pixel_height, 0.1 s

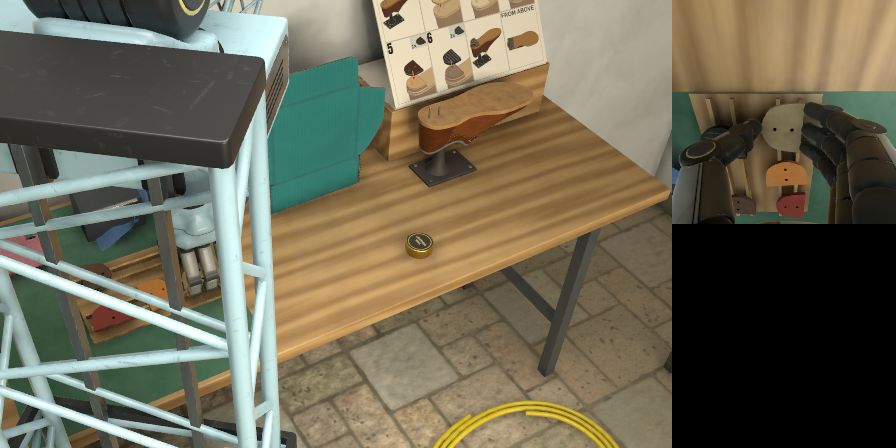R -228 1063 1042, 0 100 0, 44 0 -90, 53, tips 0 -42 176, 30 34 178, 0 34 178, -30 34 178. Base. Camera 1095, 1 67 74, 100 -2 0

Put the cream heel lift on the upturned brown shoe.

R200269033500500500485t500511498i500493499m500493499r500493499 B500500500
